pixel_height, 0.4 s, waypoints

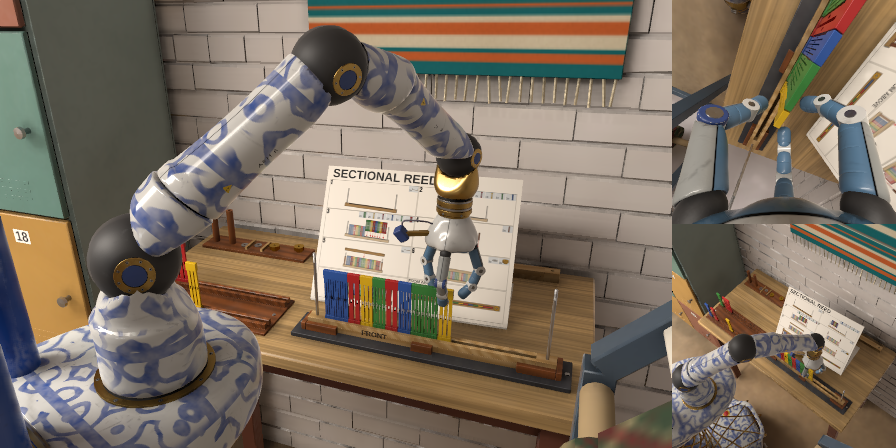R 181 530 914, -4 100 -5, 40 6 91, 41, tips 0 -29 146, 25 15 146, -24 14 146. Base. Camera 664, -1 39 92, 100 3 0

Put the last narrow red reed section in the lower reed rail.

R434271173500500500501t500500500i499499500m500500500
